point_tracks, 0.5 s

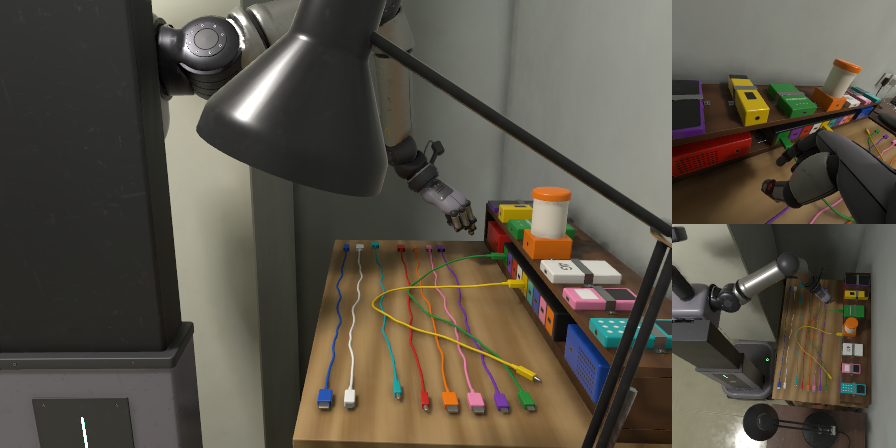R 254 7 1100, 40 74 54, 53 30 -80, 12, tips 13 22 105, 13 57 106, 5 36 61, -8 34 55. Base. Camera 392, -1 -96 -28
0: (445.2, 179.0, 1.035)
1: (457.3, 224.0, 1.112)
2: (468.8, 228.8, 1.087)
3: (0.013, 0.022, 0.105)
4: (0.013, 0.057, 0.106)
5: (0.005, 0.036, 0.061)
6: (-0.008, 0.034, 0.055)
base: (0.000, 0.000, 0.000)

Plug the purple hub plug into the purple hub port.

0: (449.8, 187.5, 1.065)
1: (440.7, 225.9, 1.161)
2: (456.1, 227.2, 1.153)
3: (0.013, 0.022, 0.104)
5: (0.005, 0.036, 0.063)
